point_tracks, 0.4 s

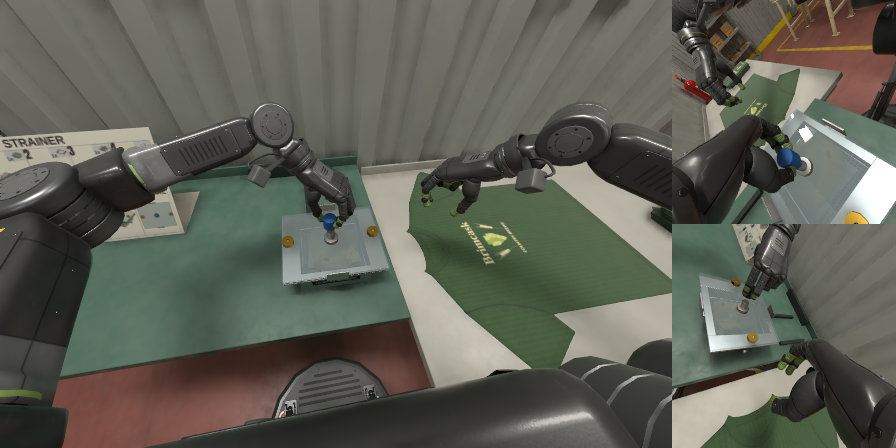R 231 -40 490, 0 63 78, -79 -47 39, 41, tips 15 19 124, 24 75 125, 6 75 125, -10 40 66, -22 40 60. L -15 -11 507, -1 65 76, -98 -17 14, 21, tips 14 -28 124, 24 -64 126, 6 -64 125, -10 -43 56, -22 -42 51. Base. Head -9 49. Camera 555, 0 -63 -77
0: (465.5, 157.5, 0.397)
1: (454.6, 210.9, 0.478)
2: (427.6, 198.6, 0.502)
3: (0.015, 0.019, 0.124)
4: (0.024, 0.075, 0.125)
5: (0.006, 0.075, 0.125)
6: (-0.010, 0.040, 0.066)
7: (-0.022, 0.040, 0.060)
10: (327.5, 175.1, 0.415)
11: (319.8, 216.5, 0.509)
12: (337.4, 219.5, 0.504)
13: (0.014, -0.028, 0.124)
14: (0.024, -0.064, 0.126)
15: (0.006, -0.064, 0.125)
16: (-0.010, -0.043, 0.056)
17: (-0.022, -0.042, 0.051)
base: (0.000, 0.000, 0.000)
head: (-0.157, 0.864)

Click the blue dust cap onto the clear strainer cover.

0: (464.9, 157.5, 0.397)
1: (454.1, 210.8, 0.478)
2: (427.0, 198.6, 0.502)
7: (-0.021, 0.040, 0.060)
10: (328.8, 180.3, 0.430)
11: (324.5, 219.9, 0.524)
12: (335.3, 221.7, 0.521)
13: (0.016, -0.048, 0.118)
14: (0.023, -0.054, 0.123)
15: (0.006, -0.056, 0.122)
